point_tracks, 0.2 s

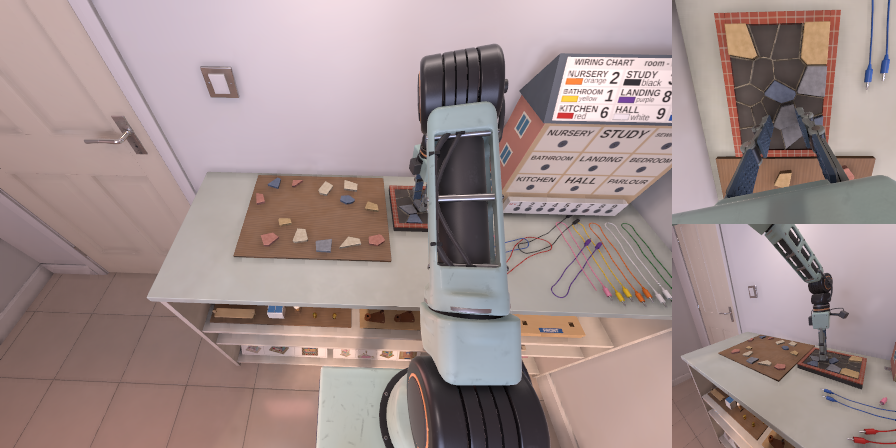R 268 -77 890, 8 62 78, 22 76 -62, 42. Base. Camera 706, 0 -62 -78
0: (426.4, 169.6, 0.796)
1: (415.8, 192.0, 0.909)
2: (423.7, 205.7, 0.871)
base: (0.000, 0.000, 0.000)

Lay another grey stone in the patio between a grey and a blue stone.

0: (425.7, 172.1, 0.801)
1: (415.5, 194.3, 0.913)
2: (422.7, 207.0, 0.879)
